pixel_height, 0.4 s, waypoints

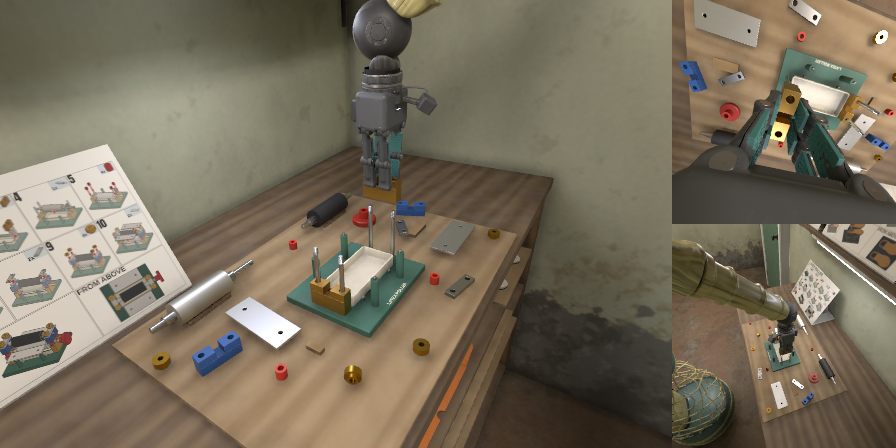R 67 267 650, 0 100 0, -57 0 -82, 20. Base. Camera 464, -3 48 87, 100 5 0

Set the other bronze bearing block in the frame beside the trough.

R381212121500499500490 B500500500
